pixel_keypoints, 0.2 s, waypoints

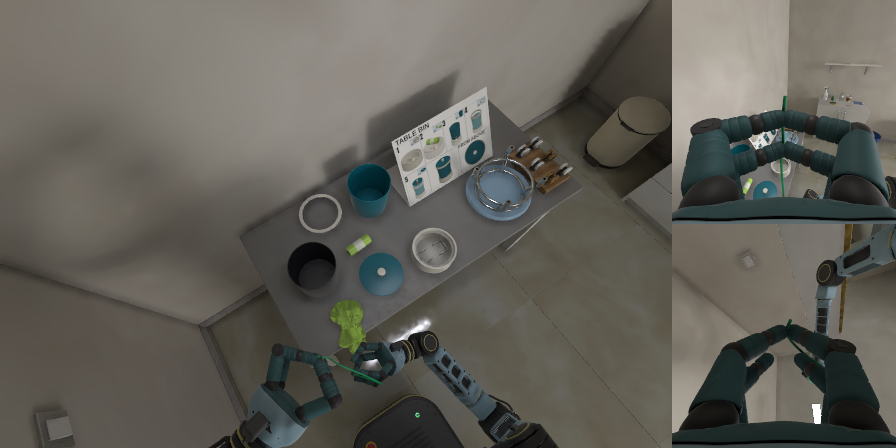R 56 368 906, -86 13 -49, 47 57 -67, 0, tips 19 -4 129, 19 10 130, -19 20 131, -19 -20 131. L -14 182 512, 64 -73 25, 77 56 -32, 0, tips 19 5 108, 19 -5 108, -19 -5 108, -19 5 108. Base. Camera 1313, -9 -39 -91

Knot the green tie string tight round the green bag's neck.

R557689495517707500521715497t500506497i500492497m500500500r500500500 L426774568486683565475667567t500490491i500516485m500516485r500484485 B500500500
